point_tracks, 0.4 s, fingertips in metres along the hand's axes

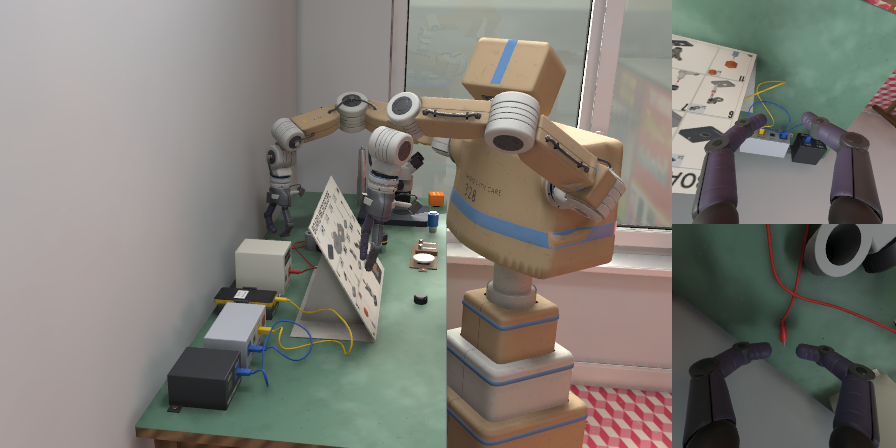R -169 33 2148, -6 96 28, 61 26 -75, 25, tips 0 -21 130, 0 20 131. L 62 70 1497, -19 94 29, 15 32 -93, 40, tips 0 28 146, 0 -28 147. Base. Camera 785, 1 -94 -33
0: (278.6, 194.5, 2.114)
1: (272.8, 232.3, 2.165)
2: (281.2, 236.5, 2.131)
3 thumb: (0.000, -0.021, 0.130)
4 index: (0.000, 0.020, 0.131)
10: (377.7, 201.4, 1.461)
11: (368.4, 262.8, 1.469)
12: (362.9, 252.0, 1.525)
13 thumb: (0.000, 0.028, 0.146)
14 index: (0.000, -0.028, 0.147)
base: (0.000, 0.000, 0.000)

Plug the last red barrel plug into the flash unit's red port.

0: (278.4, 196.5, 2.116)
1: (272.4, 234.1, 2.167)
2: (280.8, 238.4, 2.134)
10: (377.6, 201.5, 1.461)
11: (368.3, 263.0, 1.469)
12: (362.8, 252.1, 1.525)
13 thumb: (0.000, 0.029, 0.146)
